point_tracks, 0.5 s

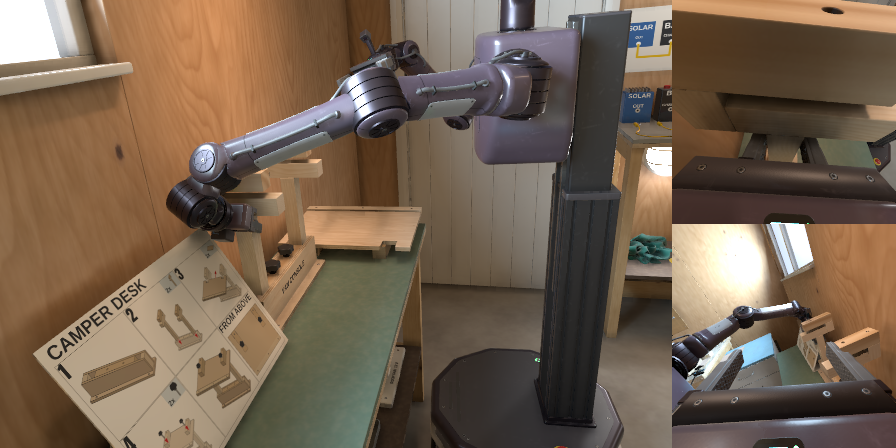R 64 -382 1255, -39 44 -81, -84 19 51, 110. L -187 7 1030, 28 20 94, 96 1 -29, 37. Base. Camera 609, -9 -92 -37
0: (375.0, 65.6, 1.352)
1: (382.3, 64.9, 1.222)
2: (338.4, 82.6, 1.288)
10: (217.4, 214.1, 0.917)
11: (258.6, 226.6, 1.022)
12: (233.9, 226.1, 1.038)
base: (0.000, 0.000, 0.000)

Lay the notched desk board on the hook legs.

0: (375.0, 65.6, 1.353)
1: (382.4, 64.9, 1.222)
2: (338.5, 82.5, 1.289)
10: (217.5, 214.1, 0.917)
11: (266.4, 226.8, 1.017)
12: (226.7, 226.0, 1.043)
